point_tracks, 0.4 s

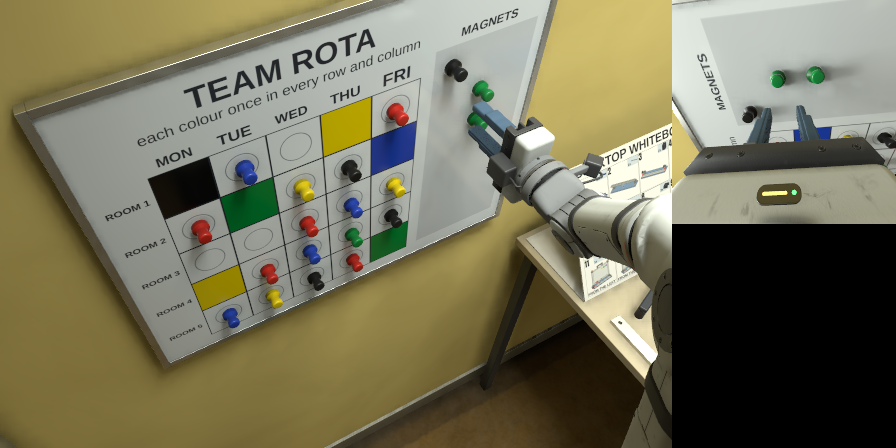R 213 -151 883, -46 -67 58, 3 64 77, 35. Camera 1880, -4 -63 -78
0: (532.3, 171.7, 0.814)
1: (482.4, 106.2, 0.862)
2: (476.7, 134.9, 0.905)

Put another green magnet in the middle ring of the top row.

0: (553.8, 155.6, 0.825)
1: (503.6, 91.7, 0.873)
2: (497.0, 120.7, 0.916)
